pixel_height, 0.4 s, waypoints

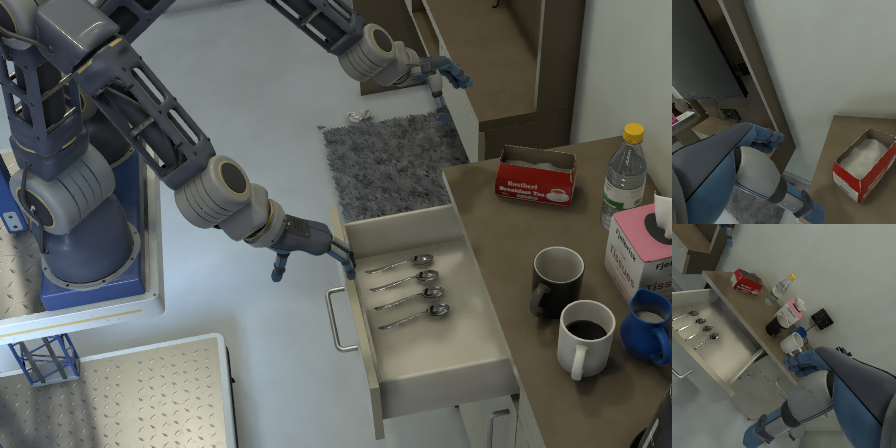R -124 963 857, 0 100 0, 99 0 16, 81, tips 13 -10 103, 18 89 104, 3 90 105, -11 90 102. L 116 1032 1298, 47 86 -21, -47 5 -88, 81, tips 13 10 103, 18 -89 104, 3 -89 105, -11 -90 102. Camera 1368, -7 71 70, 100 9 0

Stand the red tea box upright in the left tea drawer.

R311268404 L510139267490480491500
